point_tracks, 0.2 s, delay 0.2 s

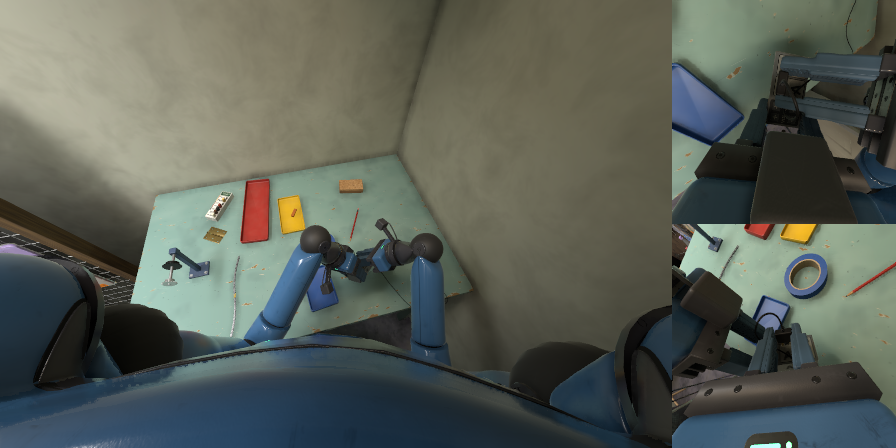R 71 108 701, -65 22 72, 55 -51 65, 23. L 60 156 695, 49 52 70, 79 8 -61, 44. Base. Camera 812, 0 -53 -84
0: (389.6, 252.8, 0.614)
1: (354.4, 261.7, 0.687)
2: (361.1, 253.3, 0.715)
10: (335.6, 257.4, 0.611)
11: (363.4, 275.6, 0.676)
12: (345.9, 271.1, 0.715)
base: (0.000, 0.000, 0.000)

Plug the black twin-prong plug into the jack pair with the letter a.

0: (389.3, 253.3, 0.616)
1: (356.1, 260.1, 0.697)
2: (359.3, 256.1, 0.710)
10: (335.4, 257.2, 0.610)
11: (361.9, 274.8, 0.678)
12: (347.1, 271.0, 0.711)
